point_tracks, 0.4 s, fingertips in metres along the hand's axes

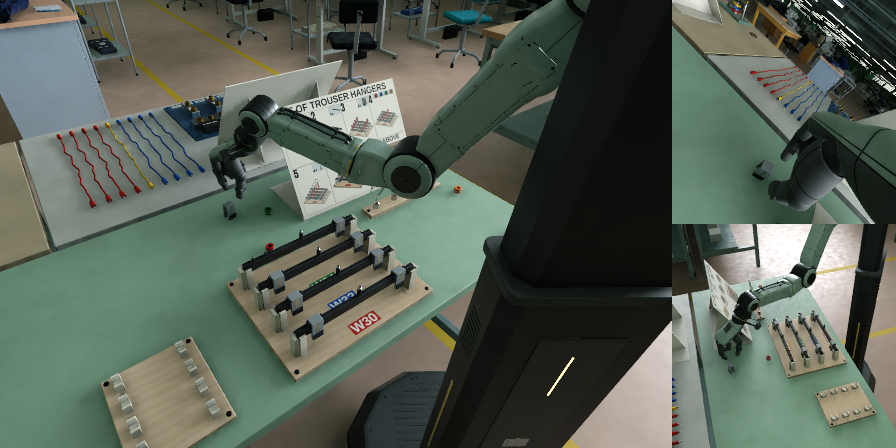R -270 -92 1069, -1 78 63, -76 -41 50, 21, tips 20 28 149, 20 84 150, 8 52 90, -14 48 80. Base. Camera 709, 2 -77 -63
0: (223.7, 146.2, 0.994)
1: (236.3, 190.5, 1.059)
2: (226.4, 184.7, 1.080)
3 thumb: (0.020, 0.028, 0.149)
4 index: (0.020, 0.084, 0.150)
5 middle: (0.008, 0.052, 0.090)
6 ring: (-0.014, 0.048, 0.080)
base: (0.000, 0.000, 0.000)

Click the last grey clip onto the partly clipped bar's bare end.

0: (222.5, 146.2, 0.995)
1: (234.6, 190.4, 1.060)
2: (224.7, 184.4, 1.081)
3 thumb: (0.019, 0.028, 0.149)
4 index: (0.019, 0.084, 0.150)
5 middle: (0.008, 0.052, 0.089)
6 ring: (-0.014, 0.049, 0.079)
